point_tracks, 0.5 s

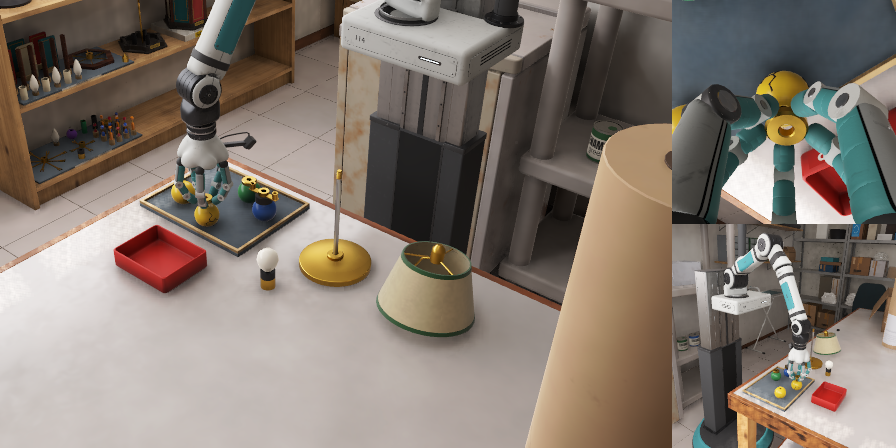R -278 -60 1698, -4 82 57, -60 43 -67, 31, tips 0 -20 147, 22 -7 147, 15 21 147, -14 20 147, -21 -7 146. Base. Camera 1005, 4 -82 -57
0: (201.6, 145.4, 1.630)
1: (213.1, 189.9, 1.715)
2: (196.1, 199.7, 1.681)
3: (0.000, -0.020, 0.147)
4: (0.022, -0.007, 0.147)
5: (0.015, 0.021, 0.147)
6: (-0.014, 0.020, 0.147)
7: (-0.021, -0.007, 0.146)
base: (0.000, 0.000, 0.000)

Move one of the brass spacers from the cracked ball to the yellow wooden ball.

0: (198.7, 138.2, 1.629)
1: (207.9, 184.5, 1.709)
2: (196.0, 191.3, 1.686)
3: (0.000, -0.016, 0.145)
4: (0.016, -0.005, 0.144)
5: (0.012, 0.016, 0.145)
6: (-0.011, 0.014, 0.144)
7: (-0.018, -0.006, 0.145)
